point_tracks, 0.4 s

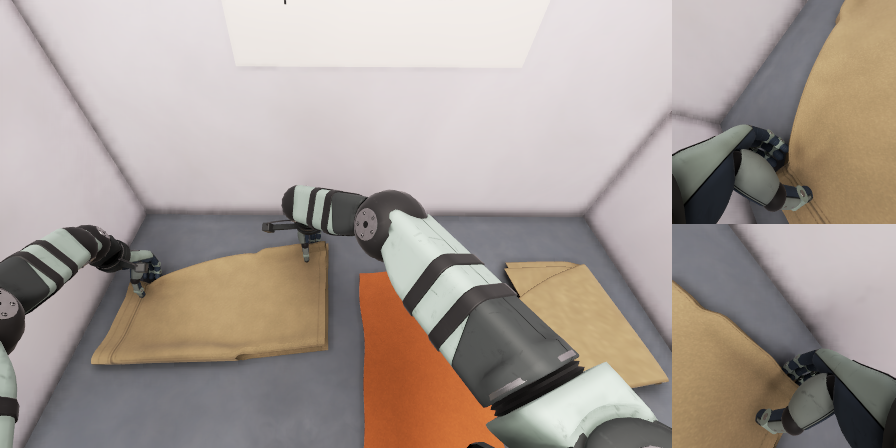R -71 68 833, 0 87 50, 2 -50 87, 47, tips 13 9 104, 18 70 105, 3 69 105, -11 69 102. L -435 139 763, -1 86 51, -2 51 -86, 48, tips 13 -9 104, 18 -70 105, 3 -69 105, -11 -68 102. Base. Head -17 49. Camera 1523, 0 -66 -75
0: (304.8, 207.7, 0.774)
1: (305.6, 257.6, 0.804)
2: (308.1, 242.4, 0.863)
3: (0.013, 0.009, 0.104)
4: (0.018, 0.070, 0.105)
5: (0.003, 0.069, 0.105)
6: (-0.011, 0.069, 0.102)
10: (132.1, 239.7, 0.702)
11: (139.9, 293.0, 0.733)
12: (155.0, 273.5, 0.792)
13: (0.013, -0.009, 0.104)
14: (0.018, -0.070, 0.105)
15: (0.003, -0.069, 0.105)
16: (-0.011, -0.068, 0.102)
base: (0.000, 0.000, 0.000)
head: (-0.299, 0.850)

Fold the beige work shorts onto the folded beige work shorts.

0: (304.5, 206.6, 0.771)
1: (305.7, 255.5, 0.809)
2: (308.1, 239.3, 0.866)
4: (0.018, 0.069, 0.105)
5: (0.003, 0.070, 0.105)
10: (131.6, 238.5, 0.700)
11: (141.7, 290.1, 0.739)
12: (155.8, 269.9, 0.795)
14: (0.018, -0.069, 0.105)
15: (0.004, -0.069, 0.105)
16: (-0.011, -0.069, 0.102)
head: (-0.301, 0.851)
